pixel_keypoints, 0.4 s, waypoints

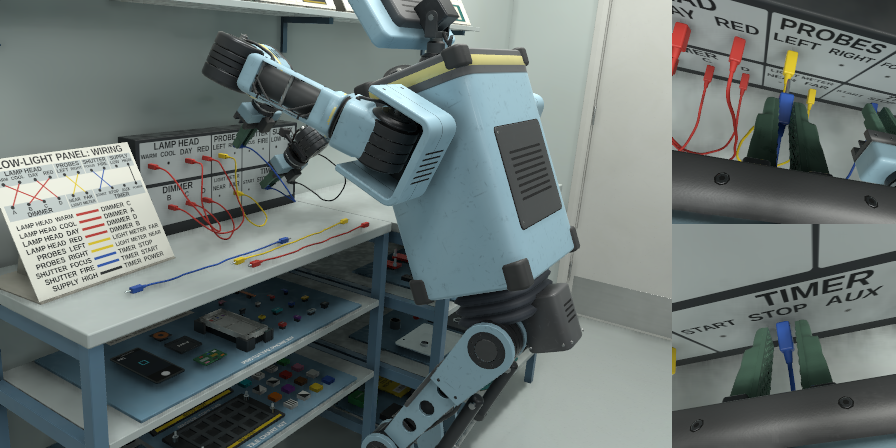R -196 -119 1862, -63 50 60, 59 -20 78, 21. L -245 -209 1657, -54 64 55, 58 -20 79, 11. Base. Camera 1338, 5 -96 -27

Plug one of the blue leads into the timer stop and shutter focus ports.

R481368465450406467459404467 L428326503408377500403378506 B500500500
